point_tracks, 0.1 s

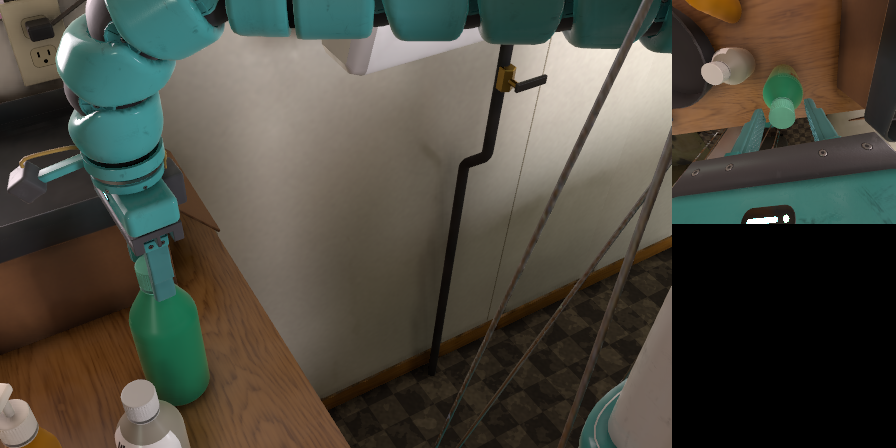R -187 44 719, -1 74 67, -54 -57 62, 54. Camera 713, 0 -74 -68
0: (127.7, 172.7, 0.639)
1: (164.4, 289.7, 0.696)
2: (136.5, 244.9, 0.742)

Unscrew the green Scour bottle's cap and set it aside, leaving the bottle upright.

0: (127.6, 172.5, 0.638)
1: (157.5, 289.3, 0.696)
2: (143.0, 245.0, 0.742)
